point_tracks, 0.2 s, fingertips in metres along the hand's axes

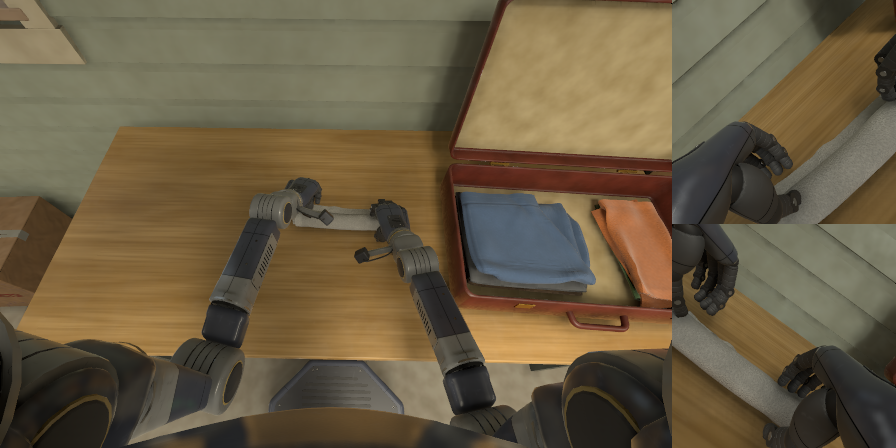R 107 1 834, -13 16 98, -9 -99 15, 46, tips 15 17 124, 21 77 125, 4 77 125, -12 77 122, -28 80 110. L -62 -47 845, 9 37 92, -28 90 -34, 25, tips 15 -27 124, 21 -67 125, 4 -67 125, -13 -67 122, -28 -69 109. Base. Head 1 60. Camera 1560, 0 -50 -87
0: (388.9, 215.3, 0.716)
1: (376.5, 235.6, 0.829)
2: (373.9, 211.4, 0.838)
3 thumb: (0.015, 0.017, 0.124)
4 index: (0.021, 0.077, 0.125)
5 middle: (0.004, 0.077, 0.125)
6 ring: (-0.012, 0.077, 0.122)
7 little: (-0.028, 0.080, 0.110)
10: (303.9, 183.9, 0.734)
11: (309.4, 213.1, 0.837)
12: (314.5, 198.3, 0.853)
13 thumb: (0.015, -0.027, 0.124)
14 index: (0.021, -0.067, 0.125)
15 middle: (0.004, -0.067, 0.125)
16 ring: (-0.013, -0.067, 0.122)
17 little: (-0.028, -0.069, 0.109)
base: (0.000, 0.000, 0.000)
head: (0.018, 1.048)

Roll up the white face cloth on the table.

0: (388.6, 217.4, 0.718)
1: (376.2, 236.7, 0.832)
2: (373.7, 212.4, 0.840)
3 thumb: (0.015, 0.016, 0.124)
4 index: (0.021, 0.076, 0.125)
6 ring: (-0.012, 0.078, 0.122)
7 little: (-0.028, 0.079, 0.110)
10: (303.8, 184.0, 0.734)
11: (309.3, 213.2, 0.837)
12: (314.5, 198.4, 0.853)
16 ring: (-0.013, -0.068, 0.122)
head: (0.020, 1.046)
